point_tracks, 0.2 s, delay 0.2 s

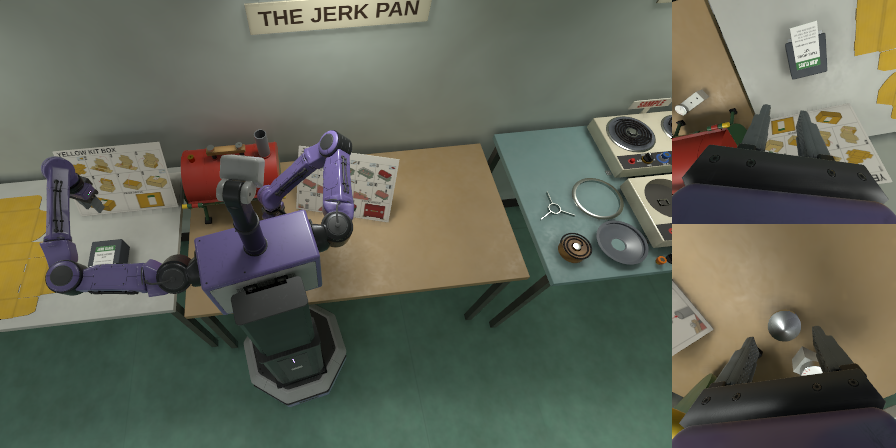R -249 0 1712, 0 49 87, -42 80 -44, 76. L -841 -62 1417, 0 48 88, -95 -26 14, 38. Base. Camera 1591, 0 -48 -88
0: (271.8, 208.1, 1.607)
1: (281.2, 213.9, 1.734)
2: (270.2, 232.1, 1.691)
10: (73.5, 185.7, 1.312)
11: (85.7, 203.1, 1.421)
12: (100.2, 207.3, 1.412)
base: (0.000, 0.000, 0.000)

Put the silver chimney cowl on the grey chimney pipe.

0: (273.2, 213.6, 1.646)
1: (282.3, 218.9, 1.772)
2: (271.5, 236.8, 1.729)
10: (73.5, 185.7, 1.312)
11: (85.7, 203.0, 1.421)
12: (100.2, 207.3, 1.412)
